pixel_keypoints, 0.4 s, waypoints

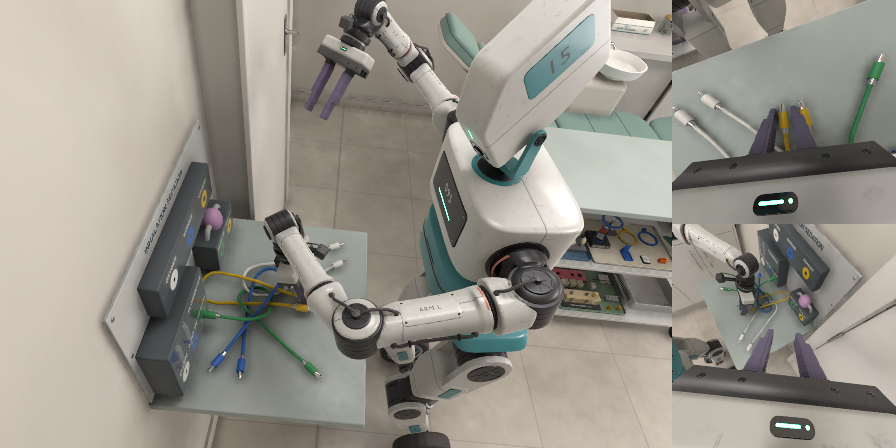R -45 -279 1089, -49 85 22, -75 -53 38, 39. L -69 188 1136, 19 71 68, -23 70 -67, 26. Base. Camera 996, 10 -67 -74

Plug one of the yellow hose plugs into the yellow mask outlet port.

R504262500 L455563505465618505470596504 B500500500
